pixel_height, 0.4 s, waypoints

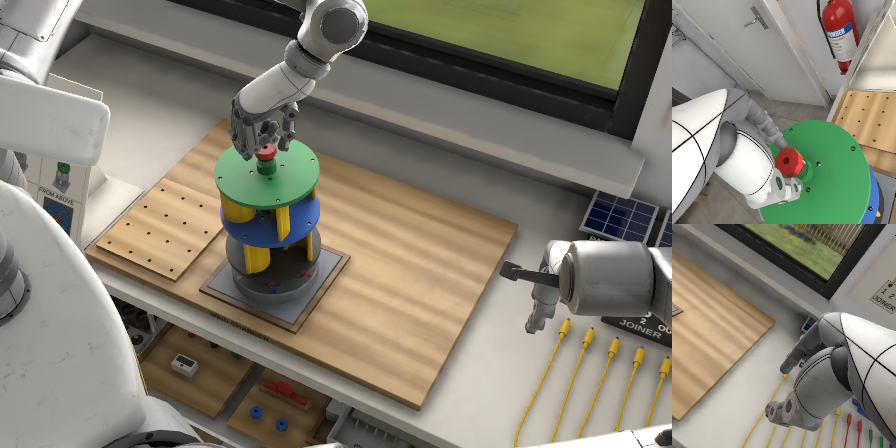R 254 817 647, -17 98 6, 33 0 95, 23, tips 14 24 134, 16 78 136, 7 46 80, -11 43 71. L -108 776 918, -1 100 1, 92 0 39, 23, tips 14 -23 134, 16 -78 135, 7 -47 80, -11 -44 71. Camera 1086, 0 72 70, 100 0 0

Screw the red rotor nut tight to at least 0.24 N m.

R534306269500500500499t500499500i500500500m500500500r500500500 L265147308499398498501t500500500i500500500m500500500r500500500
